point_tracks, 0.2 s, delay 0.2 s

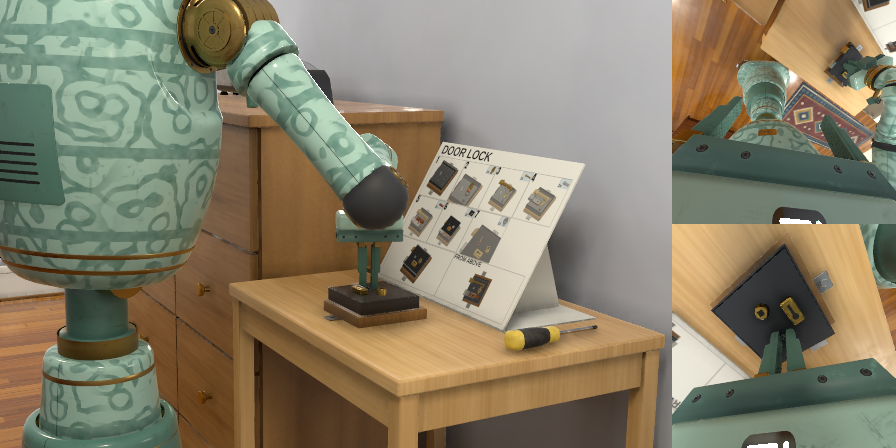R 56 99 1643, -1 98 17, -100 1 -9, 8. L -195 -215 1736, 7 100 -1, 76 -6 -65, 110. Base. Camera 1237, 1 -98 -18
0: (368.3, 211.5, 1.622)
1: (375.6, 280.1, 1.644)
2: (359.4, 280.4, 1.642)
10: (223.4, 39.0, 1.737)
11: (253.0, 99.5, 1.693)
12: (204.2, 109.5, 1.778)
base: (0.000, 0.000, 0.000)

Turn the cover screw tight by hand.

0: (368.3, 211.2, 1.621)
1: (372.4, 279.6, 1.646)
2: (361.7, 280.4, 1.638)
10: (223.5, 39.0, 1.737)
11: (253.1, 99.5, 1.693)
12: (204.2, 109.6, 1.778)
